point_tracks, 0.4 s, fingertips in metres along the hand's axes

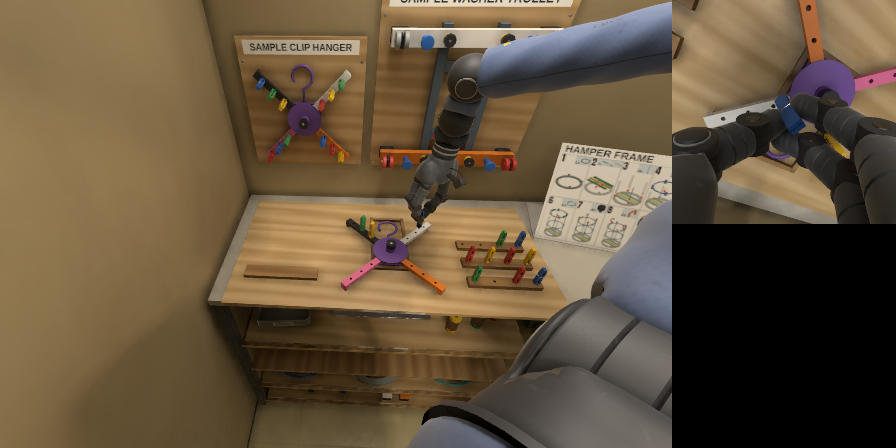R 238 -32 864, -11 76 64, -90 19 -38, 0, tips 0 -9 175, 15 14 179, -15 0 174. Base. Head -32 41. Camera 1545, -1 -74 -67
0: (435.0, 174.1, 0.788)
1: (424.1, 210.9, 0.868)
2: (418.3, 212.2, 0.860)
3 thumb: (0.000, -0.009, 0.175)
4 index: (0.015, 0.014, 0.179)
5 middle: (-0.015, 0.000, 0.174)
base: (0.000, 0.000, 0.000)
head: (-0.562, 0.720)

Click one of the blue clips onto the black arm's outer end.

0: (408.1, 165.7, 0.818)
1: (399.2, 202.4, 0.897)
2: (392.9, 202.8, 0.891)
3 thumb: (0.000, 0.018, 0.160)
4 index: (0.015, -0.019, 0.162)
5 middle: (-0.015, -0.015, 0.165)
